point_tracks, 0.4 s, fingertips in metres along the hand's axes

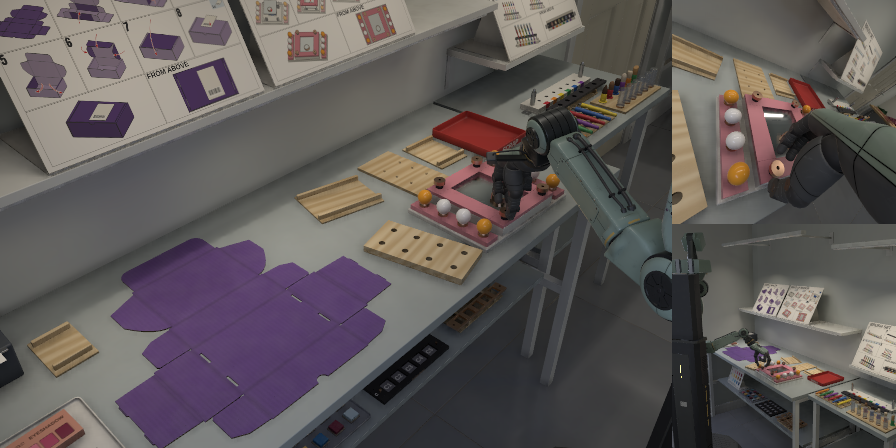R 360 -42 1362, 2 82 57, -1 -57 82, 41, tips 20 26 148, 31 86 150, 8 86 149, -13 49 79. Base. Camera 1623, -2 -82 -57
0: (514.1, 152.2, 1.294)
1: (509.8, 210.7, 1.337)
2: (503.1, 195.1, 1.387)
3 thumb: (0.020, 0.026, 0.148)
4 index: (0.031, 0.086, 0.150)
5 middle: (0.008, 0.086, 0.149)
6 ring: (-0.013, 0.049, 0.079)
base: (0.000, 0.000, 0.000)

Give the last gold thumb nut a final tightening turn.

0: (513.0, 158.6, 1.301)
1: (506.8, 216.7, 1.344)
2: (503.9, 200.8, 1.394)
5 middle: (0.008, 0.086, 0.150)
